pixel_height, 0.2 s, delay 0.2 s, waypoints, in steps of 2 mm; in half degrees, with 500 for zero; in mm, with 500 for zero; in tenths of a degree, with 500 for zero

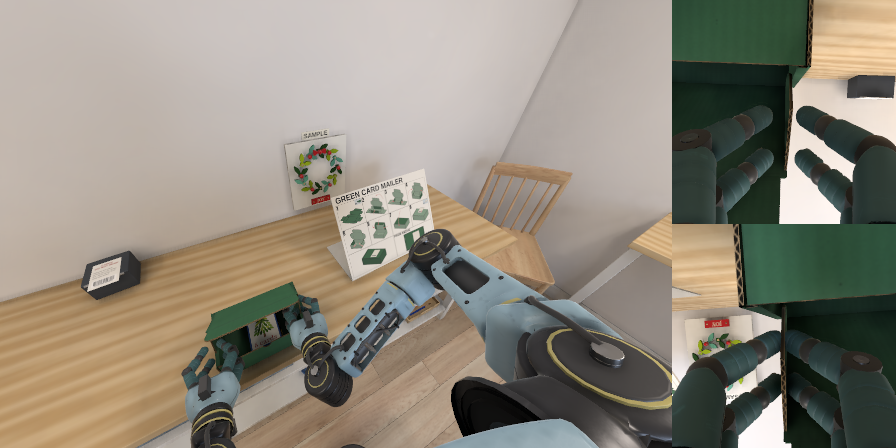R -99 548 318, -39 34 85, -92 -6 -40, 0, tips 18 -7 131, 19 6 131, -19 7 131, -19 -6 130. L -262 534 193, -43 35 83, -88 3 -47, 16, tips 19 16 131, 19 -16 131, -19 -16 131, -19 16 131. Base. Camera 1461, 0 64 77, 100 0 0

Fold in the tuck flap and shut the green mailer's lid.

R298304457500500500500t500520488i500470480m500472482r500527482 L227361474464527545484t500492500i500508500m500508500r500492500 B500500500
